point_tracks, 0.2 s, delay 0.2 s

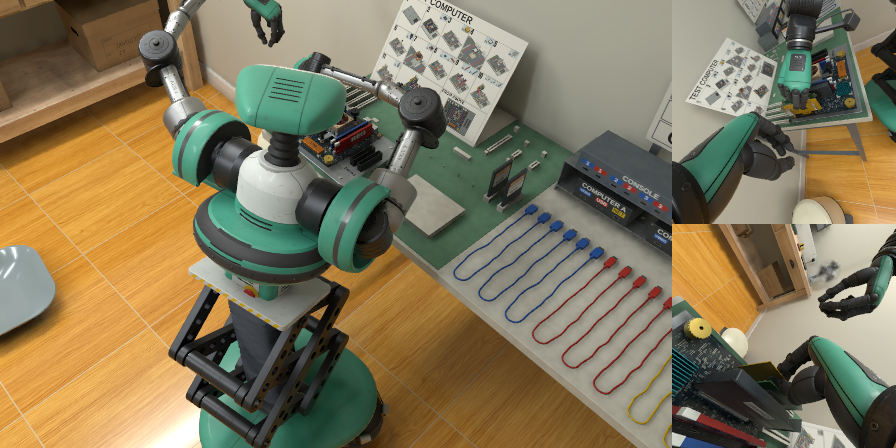R -66 -386 1743, 30 29 91, -64 -65 41, 0, tips 11 40 123, 23 51 126, 6 53 125, -10 43 56, -22 42 51. L -193 -522 1749, 0 67 74, -94 -25 23, 6, tips 15 -37 125, 23 -57 126, 6 -57 125, -10 -40 66, -21 -39 60. Base. Camera 1964, -1 -67 -74
0: (296.6, 64.8, 1.634)
1: (313.8, 88.8, 1.739)
2: (309.4, 84.9, 1.747)
3: (0.011, 0.040, 0.123)
4: (0.023, 0.051, 0.126)
5: (0.006, 0.053, 0.125)
6: (-0.010, 0.043, 0.056)
7: (-0.022, 0.042, 0.051)
10: (263.4, -0.1, 1.660)
11: (263.1, 38.7, 1.752)
12: (271.3, 40.3, 1.746)
13: (0.015, -0.037, 0.125)
14: (0.023, -0.057, 0.126)
15: (0.006, -0.057, 0.125)
16: (-0.010, -0.040, 0.066)
17: (-0.021, -0.039, 0.060)
base: (0.000, 0.000, 0.000)

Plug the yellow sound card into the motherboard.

0: (296.8, 65.1, 1.638)
1: (314.3, 89.7, 1.742)
2: (309.1, 85.1, 1.752)
3: (0.012, 0.036, 0.123)
4: (0.023, 0.056, 0.126)
5: (0.006, 0.056, 0.125)
7: (-0.021, 0.041, 0.051)
10: (263.5, -0.2, 1.661)
11: (263.2, 38.6, 1.753)
12: (271.4, 40.3, 1.747)
13: (0.015, -0.036, 0.125)
15: (0.006, -0.058, 0.126)
